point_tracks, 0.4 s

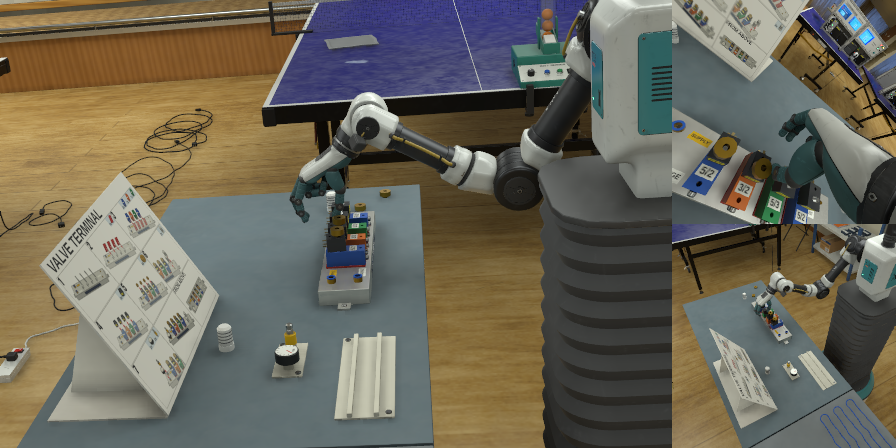R -29 -21 1941, 7 93 36, -100 5 8, 45, tips 14 20 124, 23 80 125, 6 79 125, -10 40 66, -21 39 59. Base. Camera 795, -9 -93 -36
0: (315.8, 155.1, 1.897)
1: (336.8, 211.9, 1.938)
2: (304.4, 213.4, 1.943)
3: (0.014, 0.020, 0.124)
4: (0.023, 0.080, 0.125)
5: (0.006, 0.079, 0.125)
6: (-0.010, 0.040, 0.066)
7: (-0.021, 0.039, 0.059)
base: (0.000, 0.000, 0.000)

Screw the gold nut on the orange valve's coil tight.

0: (324.6, 158.0, 1.880)
1: (348.0, 215.1, 1.920)
2: (311.1, 217.0, 1.926)
3: (0.017, 0.011, 0.125)
